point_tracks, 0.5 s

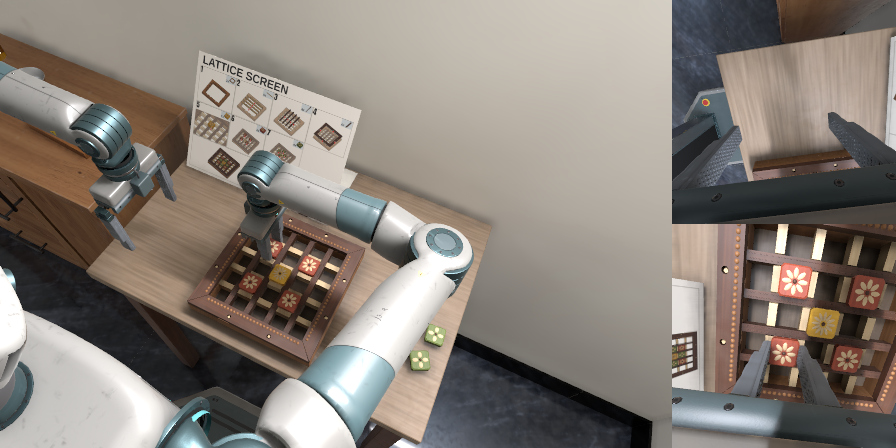R -147 51 1014, -6 54 84, -42 75 -51, 39. L -394 -11 935, -5 54 84, 42 -75 51, 128. Base. Camera 940, 5 -54 -84
0: (267.0, 216.5, 0.913)
1: (277.1, 235.4, 1.029)
2: (264.4, 255.4, 0.999)
10: (129.7, 183.1, 0.834)
11: (170.3, 192.9, 0.973)
12: (125.6, 245.1, 0.898)
base: (0.000, 0.000, 0.000)

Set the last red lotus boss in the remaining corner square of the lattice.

0: (267.4, 218.8, 0.921)
1: (278.8, 235.1, 1.040)
2: (263.2, 259.6, 1.003)
10: (129.7, 183.1, 0.834)
11: (170.2, 192.9, 0.973)
12: (125.6, 245.0, 0.898)
